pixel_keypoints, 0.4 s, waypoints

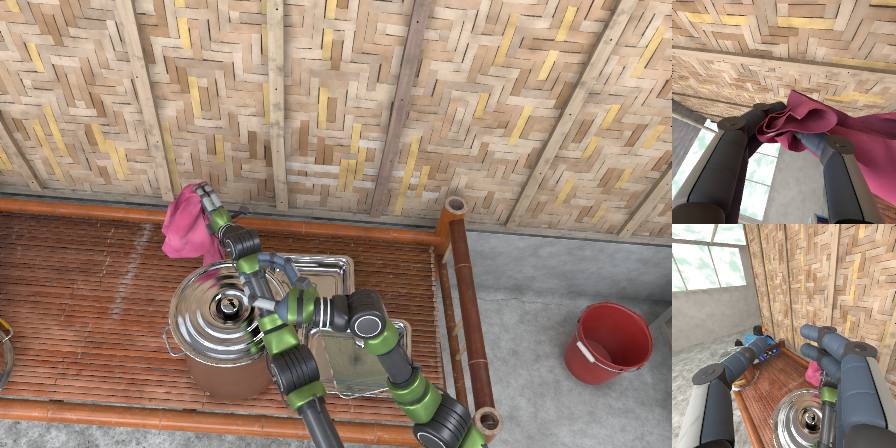R -159 90 1179, -77 -56 29, 62 -60 51, 35, tips 0 -27 146, 12 26 147, -12 26 146. L -377 -93 1664, -55 -79 26, -20 43 88, 0, tips 0 6 144, 12 -6 147, -12 -8 148. Camera 1783, 7 -59 -80

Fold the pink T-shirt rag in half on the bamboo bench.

R465620500411579501428554499t500500500i500501500m500500500 L399497511379449511379443511t500472482i500524487m500527485
